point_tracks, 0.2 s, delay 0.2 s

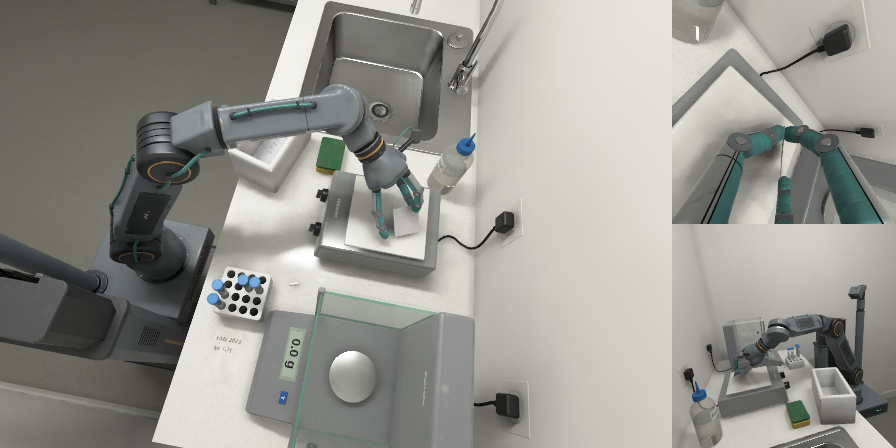R 161 -37 744, 60 65 47, -7 63 -78, 47, tips 0 -6 147, 4 4 146, -71 41 147. Camera 809, 8 -39 -92
0: (380.8, 163.9, 0.687)
1: (409.6, 196.2, 0.770)
2: (412.8, 215.0, 0.718)
3: (0.000, -0.006, 0.147)
4: (0.004, 0.004, 0.146)
5: (-0.071, 0.041, 0.147)

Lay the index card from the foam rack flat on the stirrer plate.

0: (380.9, 166.0, 0.693)
1: (409.9, 199.8, 0.770)
2: (412.4, 214.4, 0.729)
3: (0.000, -0.001, 0.144)
4: (-0.002, -0.004, 0.141)
5: (-0.070, 0.041, 0.147)
